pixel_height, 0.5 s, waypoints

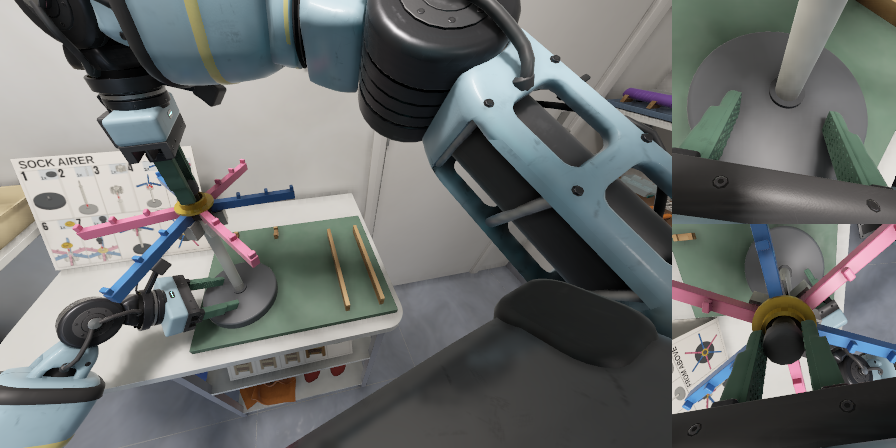R -230 195 291, 0 100 0, 34 0 -94, 30. L -255 465 270, 61 57 55, 67 0 -74, 70. Base. Head -26 43. Camera 525, 0 68 73, 100 0 0

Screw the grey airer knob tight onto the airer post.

R184185336500502500524 L224293059499500501499 B500500500
